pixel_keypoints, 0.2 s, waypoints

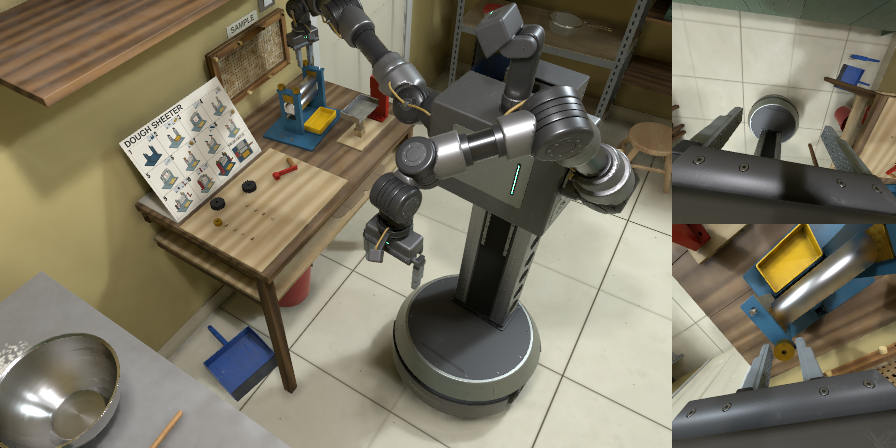R -114 -597 1941, 5 68 73, -78 48 -40, 33. L 119 93 1115, 5 68 73, -75 -46 48, 110. Base. Camera 1213, -5 -68 -73

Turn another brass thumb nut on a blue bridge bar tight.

R465211501473254498464259503 L557507500 B500500500
